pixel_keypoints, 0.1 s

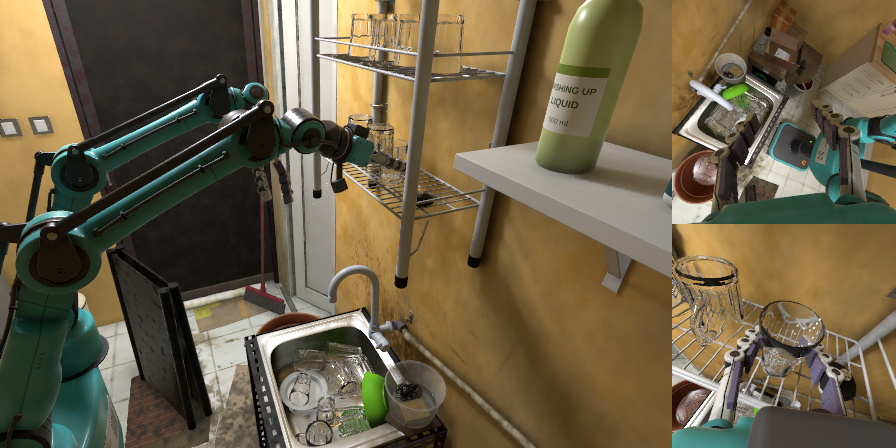R 129 -134 867, 74 13 66, 58 38 -72, 57. L -141 -67 940, 25 96 -15, -45 -2 -89, 78. Camera 1792, 1 -88 -48

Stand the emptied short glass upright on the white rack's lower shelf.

R519389501547403497568416505 L430388500
